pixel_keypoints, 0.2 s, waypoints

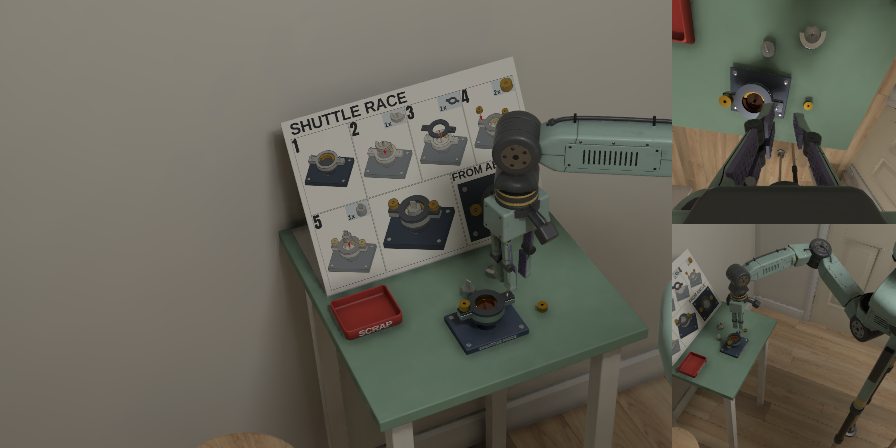R 278 72 1737, 9 76 64, 86 -38 33, 24. Base. Camera 1304, -9 -76 -64

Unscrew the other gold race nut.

R659488496644580500672573493 B500500500
